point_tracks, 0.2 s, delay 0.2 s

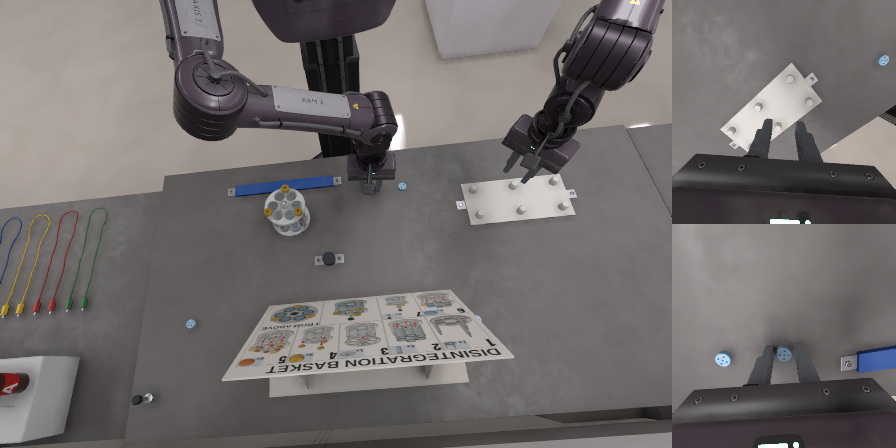R 91 -97 879, 8 39 92, -100 1 9, 28. L 382 -109 703, 9 39 92, -74 -59 32, 30. Base. Camera 790, -9 -39 -92
0: (370.2, 160.2, 0.769)
1: (378.9, 185.8, 0.877)
2: (360.6, 186.2, 0.881)
10: (544.9, 134.5, 0.593)
11: (506.3, 164.4, 0.711)
12: (528.0, 177.3, 0.695)
base: (0.000, 0.000, 0.000)

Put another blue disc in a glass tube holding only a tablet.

0: (370.0, 158.3, 0.762)
1: (376.6, 184.4, 0.870)
2: (362.4, 184.7, 0.873)
10: (544.9, 134.4, 0.593)
11: (506.3, 164.4, 0.711)
12: (528.0, 177.3, 0.695)
